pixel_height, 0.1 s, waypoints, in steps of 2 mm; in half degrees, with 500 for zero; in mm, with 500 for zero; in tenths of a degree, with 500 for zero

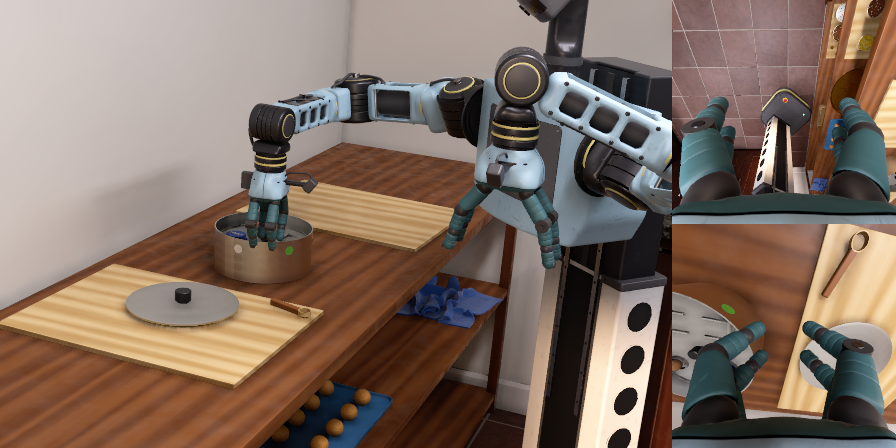R -90 640 1891, 0 100 0, -21 0 -98, 37, tips 19 -27 131, 19 27 131, -19 27 131, -19 -27 131. L 244 429 1295, 1 100 0, -91 0 41, 112, tips 19 66 131, 19 -66 131, -19 -66 131, -19 66 131. Base. Camera 1536, 2 30 95, 100 -6 0

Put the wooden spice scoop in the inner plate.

R284274425499537500501i500501499m500500500r500500500 L501243554500501500500 B500500500
